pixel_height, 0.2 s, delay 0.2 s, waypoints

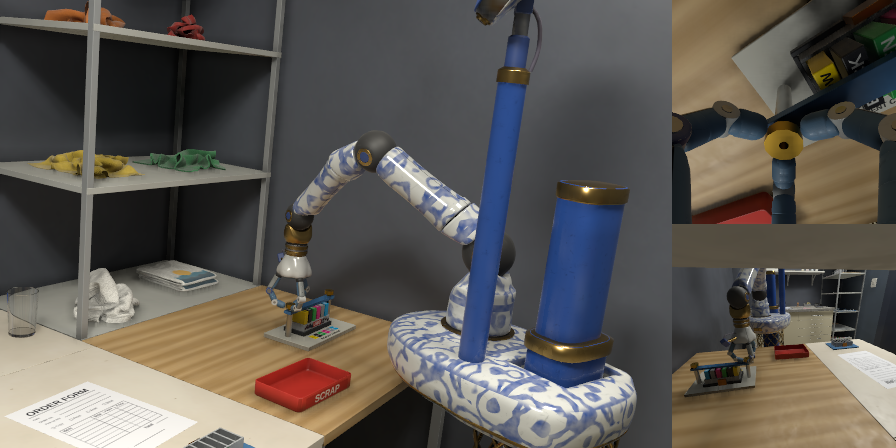R -58 596 1832, 0 100 -1, 100 0 -5, 27, tips 0 -22 133, 19 11 133, -18 11 132. Base. Camera 687, 2 19 98, 99 -10 0

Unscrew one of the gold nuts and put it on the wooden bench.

R290308091500472500481t500504499i494497498m505497498 B500500500
